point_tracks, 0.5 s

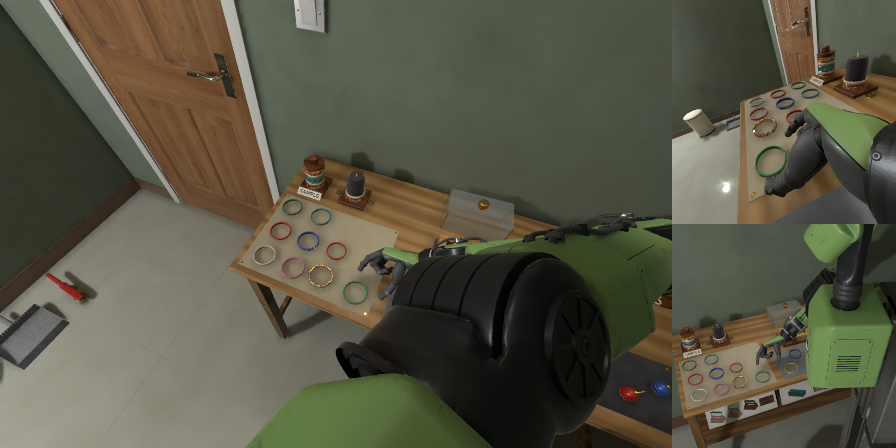R 92 145 745, -61 72 33, -53 -68 51, 52, tips 15 1 125, 15 92 125, 6 44 74, -10 40 66. Base. Head -46 54. Camera 735, 0 -59 -80
0: (403.6, 247.2, 0.705)
1: (379.6, 290.9, 0.727)
2: (363.0, 269.0, 0.763)
3: (0.015, 0.001, 0.125)
4: (0.015, 0.092, 0.125)
5: (0.006, 0.044, 0.074)
6: (-0.010, 0.040, 0.066)
base: (0.000, 0.000, 0.000)
head: (-0.809, 0.934)

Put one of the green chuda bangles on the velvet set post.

0: (391.1, 265.0, 0.710)
1: (362.0, 302.0, 0.745)
2: (352.5, 277.8, 0.786)
3: (0.016, 0.001, 0.125)
5: (0.006, 0.043, 0.073)
head: (-0.807, 0.934)
